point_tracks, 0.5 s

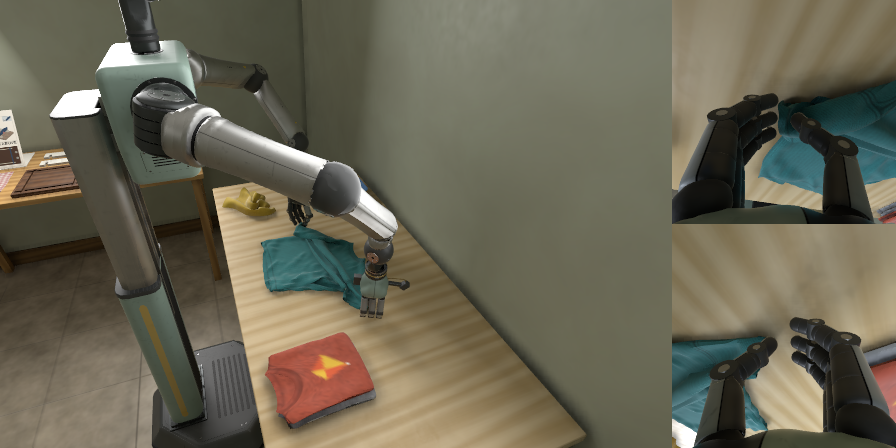R 103 247 1141, -3 78 63, -9 62 -78, 15, tips 0 -17 145, 23 16 146, 0 16 146, -23 16 146. L -132 -13 1513, 4 86 51, 71 34 -62, 15, tips 0 17 145, 23 -15 146, 0 -15 146, -23 -15 146. Base. Camera 897, 0 -82 -57
0: (373.6, 278.8, 1.066)
1: (369.9, 302.1, 1.154)
2: (369.7, 311.4, 1.128)
3: (0.000, -0.017, 0.145)
4: (0.023, 0.016, 0.146)
5: (0.000, 0.016, 0.146)
6: (-0.023, 0.016, 0.146)
10: (298.6, 192.0, 1.452)
11: (304.1, 221.1, 1.502)
12: (298.4, 218.2, 1.524)
13: (0.000, 0.017, 0.145)
14: (0.023, -0.015, 0.146)
15: (0.000, -0.015, 0.146)
16: (-0.023, -0.015, 0.146)
base: (0.000, 0.000, 0.000)

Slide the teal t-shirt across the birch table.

0: (374.0, 274.7, 1.051)
1: (370.3, 296.6, 1.146)
2: (370.0, 310.1, 1.107)
3: (0.000, -0.026, 0.145)
4: (0.023, 0.024, 0.146)
5: (0.000, 0.024, 0.146)
6: (-0.023, 0.024, 0.146)
10: (297.5, 187.7, 1.446)
11: (304.4, 217.7, 1.491)
12: (296.1, 213.6, 1.522)
13: (0.000, 0.026, 0.145)
14: (0.023, -0.024, 0.146)
15: (0.000, -0.024, 0.146)
16: (-0.023, -0.025, 0.146)
